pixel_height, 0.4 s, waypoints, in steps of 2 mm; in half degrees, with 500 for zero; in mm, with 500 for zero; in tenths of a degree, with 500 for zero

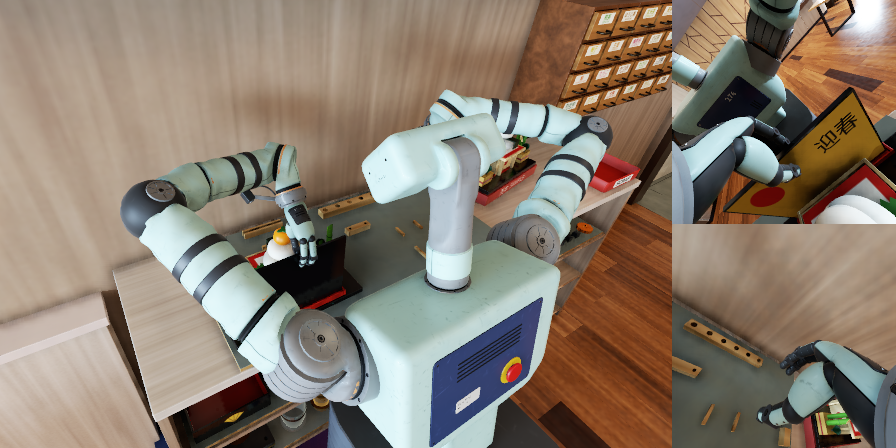R 240 529 964, 0 100 0, -23 0 97, 56, tips 12 5 104, 18 73 105, 4 74 106. L -43 589 626, 2 100 -5, -58 5 81, 12, tips 13 -27 105, 20 -52 105, 6 -52 105. Base. Camera 1584, 3 62 78, 100 -5 0

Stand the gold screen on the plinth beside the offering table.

R415158527500500500501t500500500m500500500 L300247512500502500507t500505500i500495500m500495500 B500500500
